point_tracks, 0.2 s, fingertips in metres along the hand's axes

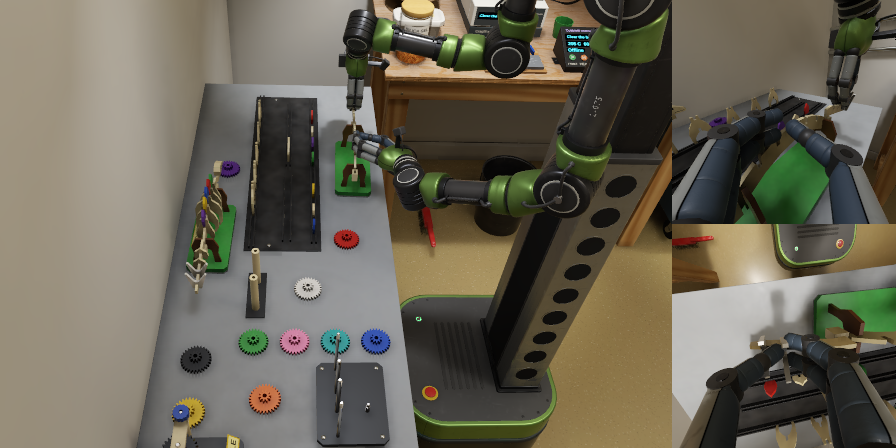R 47 -326 1696, -5 79 61, 1 61 -79, 0, tips 0 -8 145, 12 8 146, -12 8 146. L 61 -209 1539, -70 -48 53, 70 -34 62, 3, tips 0 11 146, 12 -10 147, -12 -9 147. Base. Camera 1945, 5 -69 -72
0: (355.6, 58.9, 1.623)
1: (352.6, 99.7, 1.704)
2: (352.8, 103.1, 1.689)
3 thumb: (0.000, -0.008, 0.145)
4 index: (0.012, 0.008, 0.146)
5 middle: (-0.012, 0.008, 0.146)
10: (397.1, 158.3, 1.476)
11: (363.1, 136.0, 1.546)
12: (356.7, 138.4, 1.531)
13 thumb: (0.000, 0.011, 0.146)
14 index: (0.012, -0.010, 0.147)
15 middle: (-0.012, -0.009, 0.147)
base: (0.000, 0.000, 0.000)

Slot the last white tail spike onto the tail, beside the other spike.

0: (355.3, 59.1, 1.622)
1: (352.3, 99.9, 1.703)
2: (352.5, 103.4, 1.687)
3 thumb: (0.000, -0.010, 0.145)
4 index: (0.012, 0.009, 0.146)
5 middle: (-0.012, 0.009, 0.146)
10: (397.2, 159.9, 1.478)
11: (363.2, 138.0, 1.549)
12: (357.0, 140.4, 1.535)
13 thumb: (0.000, 0.010, 0.146)
14 index: (0.012, -0.009, 0.147)
15 middle: (-0.012, -0.008, 0.146)
